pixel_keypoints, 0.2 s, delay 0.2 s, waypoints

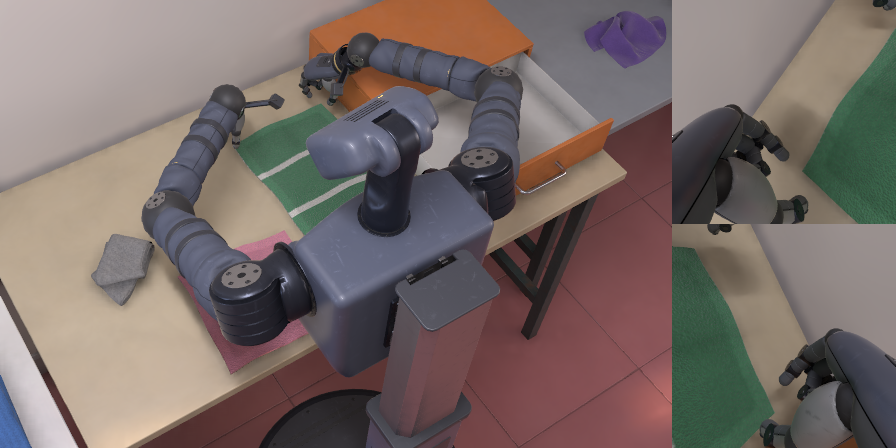R -38 -293 2135, 2 50 86, -91 -35 22, 23, tips 15 20 124, 15 73 125, 6 43 74, -10 40 66, -21 39 60. L -226 -200 2063, -3 64 77, 16 76 -62, 23, tips 15 -21 124, 15 -73 126, 6 -44 74, -10 -40 66, -21 -39 60. Base. Camera 1615, 4 -59 -80

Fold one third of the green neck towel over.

R482268520491321519478312519t500500500i500499499m500500501r500500500l500500499 L404313517407378519405360516t500500500i500500500m500500500r500500500l501500499 B500500500
